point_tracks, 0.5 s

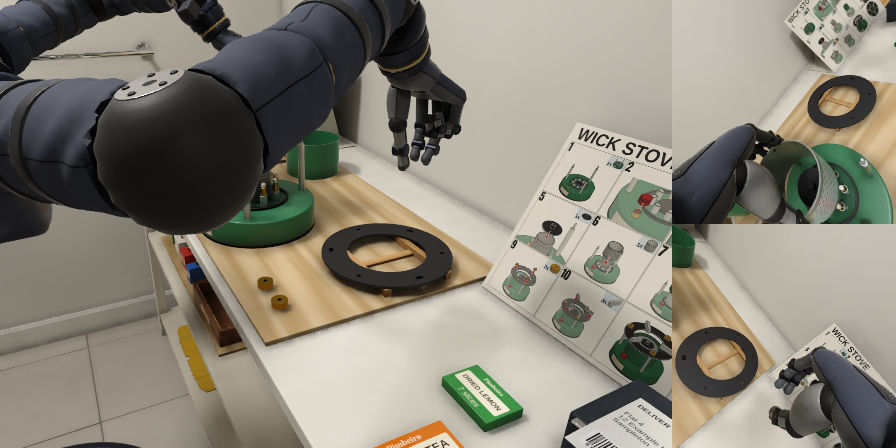R 99 -88 688, -2 90 44, 67 -32 68, 22, tips 15 28 125, 23 66 126, 6 66 126, -10 40 66, -22 39 60. L -154 -216 979, -2 90 43, -99 3 -11, 96, tips 14 12 123, 21 -104 125, 3 -102 126, -13 -98 122, -28 -96 106. Base. Camera 479, 2 -90 -43
0: (419.4, 58.5, 0.635)
1: (402.0, 158.4, 0.673)
2: (420.7, 150.9, 0.702)
3: (0.015, 0.028, 0.125)
4: (0.023, 0.066, 0.126)
5: (0.006, 0.066, 0.126)
6: (-0.010, 0.040, 0.066)
7: (-0.022, 0.039, 0.060)
10: (248.0, 37.2, 0.928)
11: (219.0, 105.9, 0.973)
12: (282.7, 105.8, 0.985)
13: (0.014, 0.012, 0.123)
14: (0.021, -0.104, 0.125)
15: (0.003, -0.102, 0.126)
16: (-0.013, -0.098, 0.122)
17: (-0.028, -0.096, 0.106)
base: (0.000, 0.000, 0.000)

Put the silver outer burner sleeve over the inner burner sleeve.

0: (419.5, 58.6, 0.635)
1: (402.0, 158.5, 0.673)
2: (420.8, 151.0, 0.702)
7: (-0.021, 0.039, 0.060)
10: (248.7, 54.6, 0.942)
11: (223.5, 122.1, 0.985)
12: (280.3, 121.4, 0.996)
13: (0.015, -0.022, 0.127)
14: (0.019, -0.087, 0.129)
15: (0.004, -0.090, 0.125)
16: (-0.012, -0.095, 0.122)
